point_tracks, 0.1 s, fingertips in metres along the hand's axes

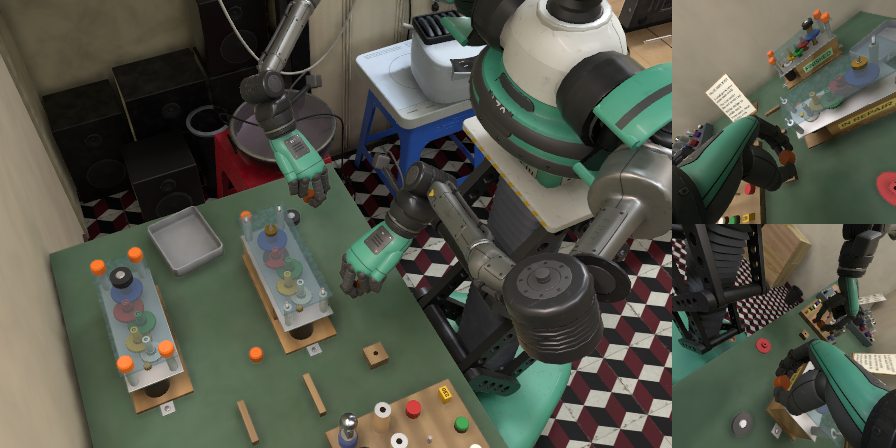R -50 -60 1283, 0 63 78, 65 59 -48, 14, tips 14 33 123, 23 60 124, 6 64 125, -10 43 56, -22 42 51. L 49 98 1143, 1 64 77, 84 -42 34, 15, tips 15 -32 123, 24 -62 126, 6 -62 125, -10 -43 56, -22 -42 51. Base. Camera 1085, 0 -63 -77
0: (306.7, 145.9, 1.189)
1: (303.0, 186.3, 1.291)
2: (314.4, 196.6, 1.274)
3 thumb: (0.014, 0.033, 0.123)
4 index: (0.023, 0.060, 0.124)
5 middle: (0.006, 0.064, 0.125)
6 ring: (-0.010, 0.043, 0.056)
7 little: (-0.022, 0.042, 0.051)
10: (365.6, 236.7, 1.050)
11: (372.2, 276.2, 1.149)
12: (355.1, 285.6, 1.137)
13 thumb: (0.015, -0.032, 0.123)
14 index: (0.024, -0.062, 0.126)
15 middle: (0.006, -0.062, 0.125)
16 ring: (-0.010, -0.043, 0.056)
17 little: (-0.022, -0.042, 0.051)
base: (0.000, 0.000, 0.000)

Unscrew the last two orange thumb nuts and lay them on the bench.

0: (313.4, 151.4, 1.214)
1: (312.8, 192.8, 1.312)
2: (318.0, 199.4, 1.301)
3 thumb: (0.015, 0.048, 0.118)
4 index: (0.022, 0.056, 0.123)
5 middle: (0.006, 0.053, 0.120)
6 ring: (-0.011, 0.043, 0.056)
7 little: (-0.021, 0.041, 0.052)
10: (371.3, 246.8, 1.072)
11: (374.2, 286.9, 1.168)
12: (363.6, 290.7, 1.163)
13 thumb: (0.016, -0.044, 0.119)
14 index: (0.023, -0.054, 0.123)
15 middle: (0.006, -0.057, 0.123)
16 ring: (-0.011, -0.043, 0.055)
17 little: (-0.021, -0.041, 0.051)
